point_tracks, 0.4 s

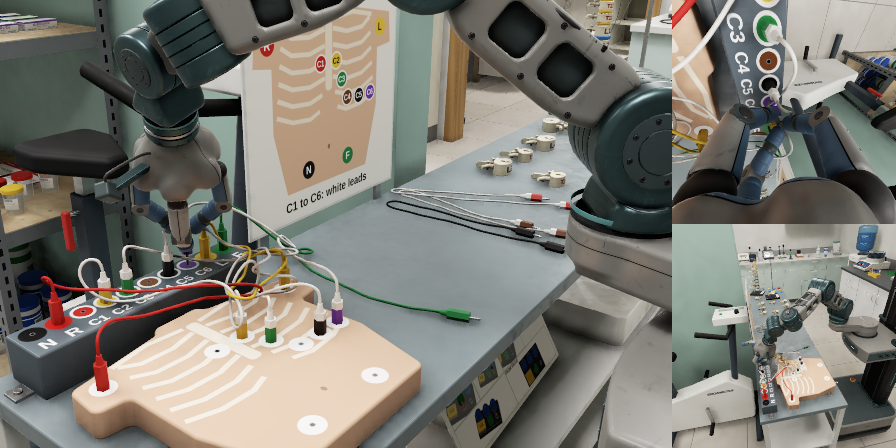R -192 0 908, -7 65 75, -11 -75 65, 123, tips 0 -23 161, 10 0 154, 0 119 142, -10 0 154. Base. Camera 459, 0 -92 -39
0: (175.1, 154.9, 0.817)
1: (182.9, 267.9, 0.861)
2: (185.6, 183.0, 0.954)
3: (0.000, -0.023, 0.161)
4: (0.010, 0.000, 0.154)
5: (0.000, 0.119, 0.142)
6: (-0.010, 0.000, 0.154)
base: (0.000, 0.000, 0.000)

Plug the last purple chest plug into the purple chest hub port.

0: (174.8, 169.2, 0.808)
1: (183.8, 277.5, 0.865)
2: (185.3, 186.5, 0.946)
3: (0.000, -0.022, 0.160)
4: (-0.001, 0.000, 0.148)
6: (0.000, 0.000, 0.148)
